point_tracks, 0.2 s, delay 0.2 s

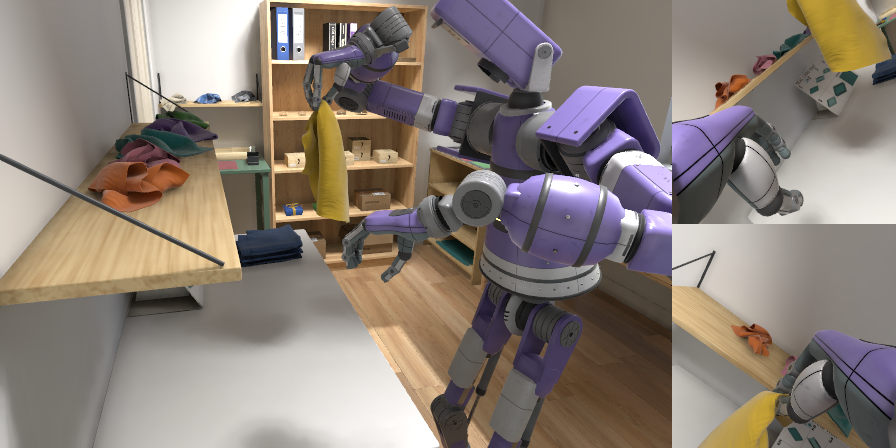R -39 -244 974, -34 92 20, -88 -23 -42, 0, tips 14 36 125, 21 49 125, 3 45 125, -13 47 122. L 61 71 807, -32 83 45, 84 47 -27, 40, tips 15 -19 124, 21 -74 125, 4 -74 125, -13 -75 121. Base. Camera 1460, 2 -94 -33
0: (336.1, 44.9, 0.950)
1: (320.4, 105.1, 0.979)
2: (311.7, 101.7, 0.970)
3: (0.014, 0.036, 0.125)
4: (0.021, 0.049, 0.125)
5: (0.003, 0.045, 0.125)
6: (-0.013, 0.047, 0.122)
10: (397.9, 204.7, 0.753)
11: (386.5, 274.2, 0.799)
12: (355.6, 256.5, 0.815)
13: (0.015, -0.019, 0.124)
14: (0.021, -0.074, 0.125)
15: (0.004, -0.074, 0.125)
16: (-0.013, -0.075, 0.121)
base: (0.000, 0.000, 0.000)

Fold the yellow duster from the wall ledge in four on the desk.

0: (335.9, 44.9, 0.948)
1: (320.2, 105.2, 0.977)
2: (311.4, 101.9, 0.968)
3: (0.020, 0.073, 0.106)
4: (0.019, 0.028, 0.115)
5: (0.006, 0.036, 0.120)
10: (397.9, 205.4, 0.752)
11: (386.3, 274.8, 0.798)
12: (355.5, 257.1, 0.814)
14: (0.021, -0.075, 0.125)
15: (0.004, -0.075, 0.126)
base: (-0.037, -0.027, -0.077)
